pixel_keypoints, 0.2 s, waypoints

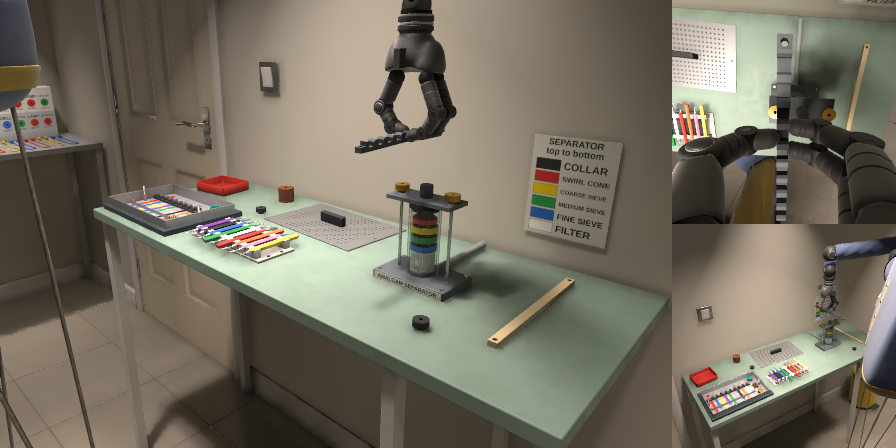R 134 -153 918, 0 95 32, 71 22 -66, 8, tips 0 -17 158, 15 13 160, -15 14 160. Base. Camera 1267, 0 -95 -32

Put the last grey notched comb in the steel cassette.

R541267514535369510543370516t500508496i500494497m500492497 B500500500
